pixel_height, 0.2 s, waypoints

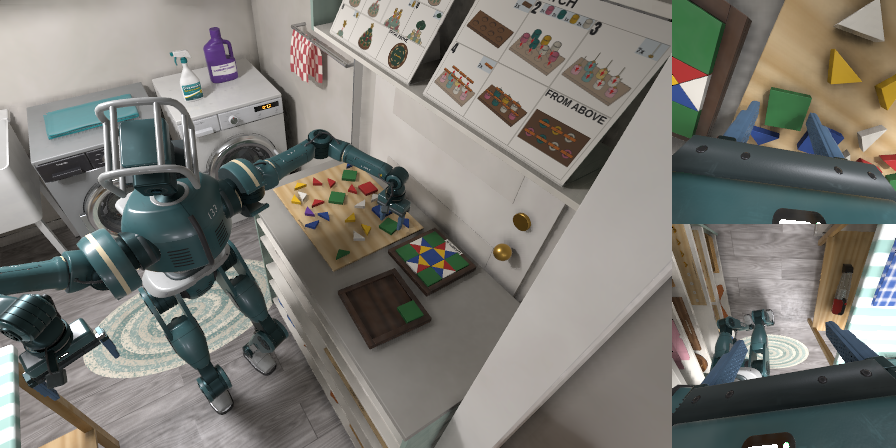R -507 785 347, 0 100 0, -70 0 -71, 110. L 206 1050 1037, 0 100 0, -74 0 67, 66. Base. Camera 1099, 0 72 70, 100 0 0

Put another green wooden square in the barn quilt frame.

R083371313 L390220046500499500500 B500500500
